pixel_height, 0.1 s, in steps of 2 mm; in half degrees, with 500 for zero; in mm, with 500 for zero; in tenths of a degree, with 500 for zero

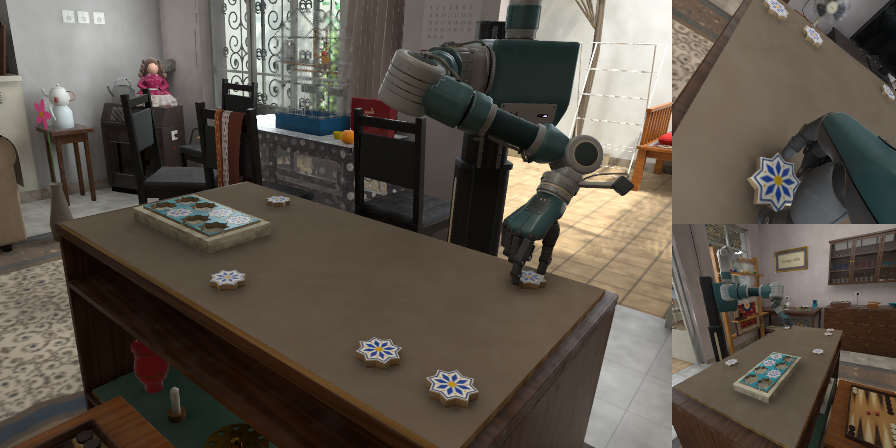R 354 376 829, 0 100 0, -82 0 -57, 37, tips 15 11 124, 15 83 126, 6 43 74, -10 40 66, -21 39 60. Base. Camera 1229, 1 33 94, 100 -3 0

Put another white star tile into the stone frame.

R528273425500500500495t500502500i500496500m499500500r500500500l500500500 B500500500
